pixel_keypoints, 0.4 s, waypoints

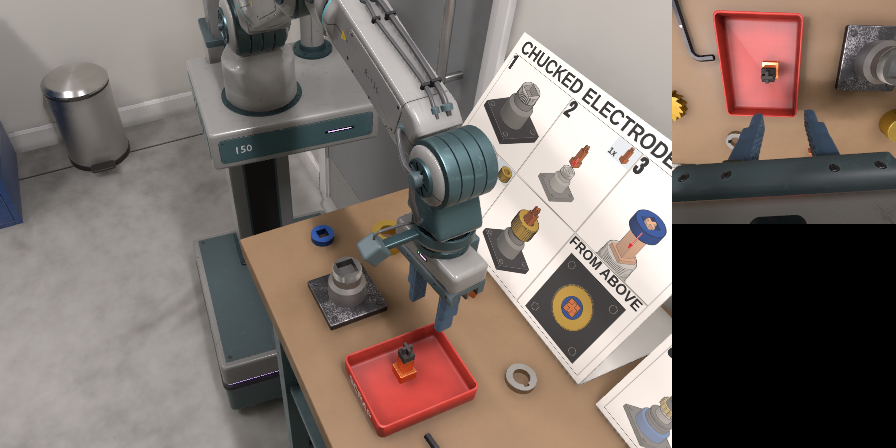R 117 102 753, 1 71 71, -50 -61 62, 44. Base. Camera 712, -1 -70 -71

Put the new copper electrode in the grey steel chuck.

R660433621665547617626515600 B500500500
